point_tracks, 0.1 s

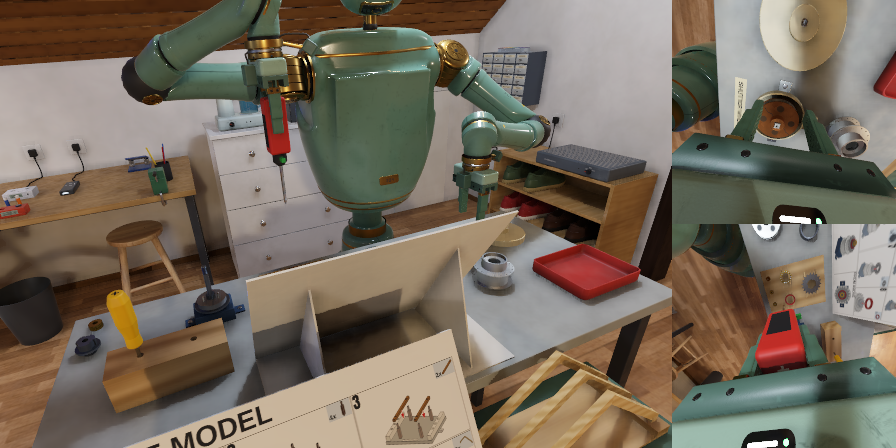R -121 -195 748, 7 90 42, 38 37 -85, 42. L 353 -31 990, 7 90 43, 38 37 -85, 56. Base. Camera 516, -6 -90 -43
0: (264.8, 57.9, 0.697)
1: (269.9, 121.9, 0.774)
2: (277.5, 126.6, 0.721)
10: (474.5, 166.7, 0.938)
11: (480.7, 216.3, 0.957)
12: (460.8, 206.2, 1.022)
base: (0.000, 0.000, 0.000)

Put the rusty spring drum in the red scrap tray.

0: (264.6, 57.4, 0.697)
1: (270.4, 121.9, 0.770)
2: (276.8, 125.7, 0.725)
10: (459.0, 171.6, 0.928)
11: (465.6, 221.7, 0.947)
12: (446.4, 211.2, 1.012)
